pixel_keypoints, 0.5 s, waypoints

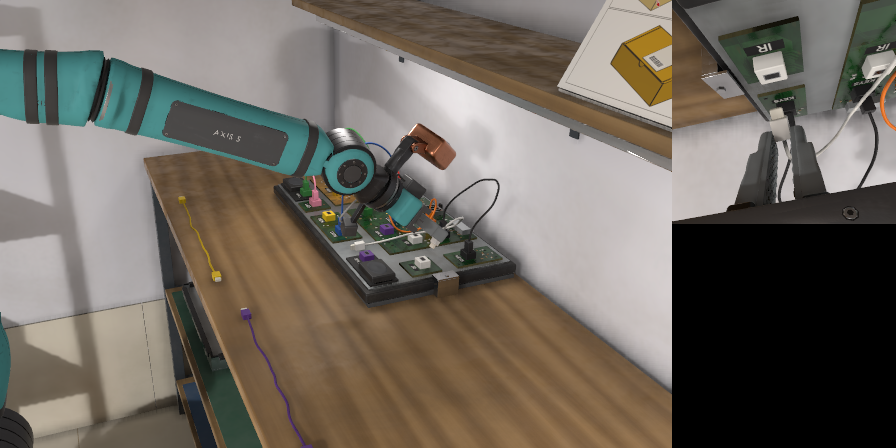R 170 12 1226, 71 49 51, -36 -38 85, 13. Base. Camera 616, -1 -91 -41

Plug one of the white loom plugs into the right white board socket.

R553465505603522509597515500 B500500500
